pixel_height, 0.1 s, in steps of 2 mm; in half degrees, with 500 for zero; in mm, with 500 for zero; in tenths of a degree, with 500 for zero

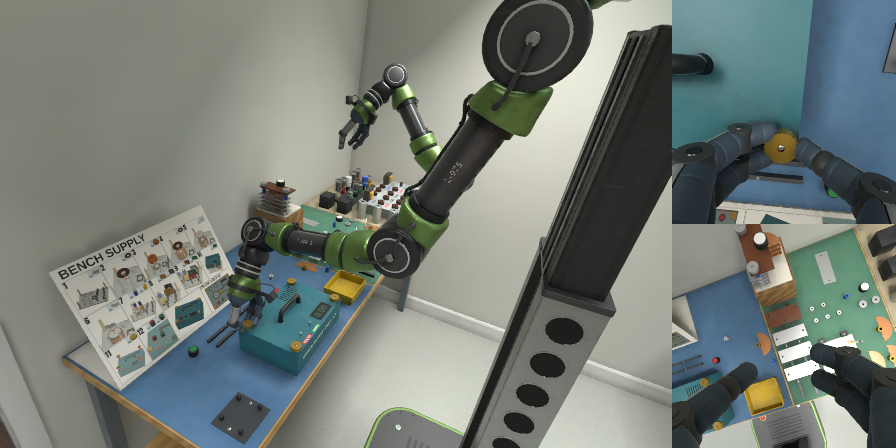R 67 314 1171, -32 93 20, 65 6 76, 42, tips 0 -30 145, 12 29 147, -12 29 146. L -164 663 704, 2 100 3, -46 4 -89, 13, tips 0 15 144, 12 -14 146, -12 -15 145. Base. Camera 1556, 4 46 89, 100 -9 0

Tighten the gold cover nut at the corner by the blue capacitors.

R347143621500500500499t500500500i500500500m500500500 L246322447500512501487t500471484i500528485m500525487 B500500500
